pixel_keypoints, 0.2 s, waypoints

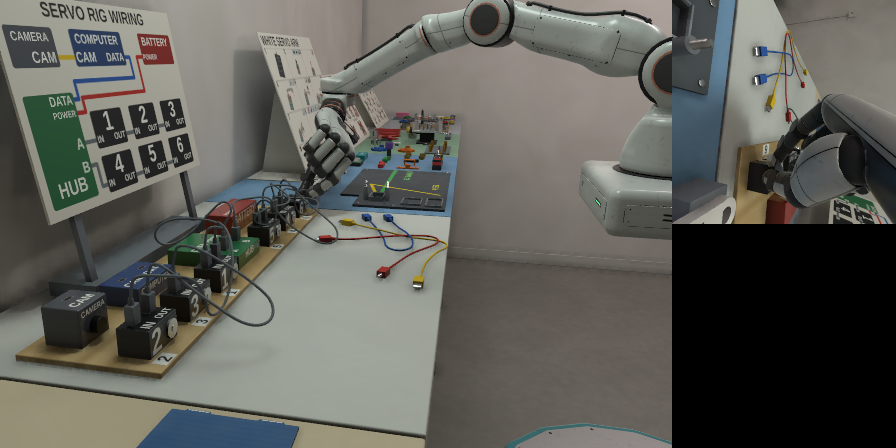R -67 -82 1294, -61 77 -18, 54 24 -81, 0, tips 30 52 177, 31 86 178, 8 53 98, -14 52 85, -30 52 79. Base. Camera 344, 1 -96 -28

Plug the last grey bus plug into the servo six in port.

R502385500467443500471446500t500505499i500497499r500499501l501500500 B500500500
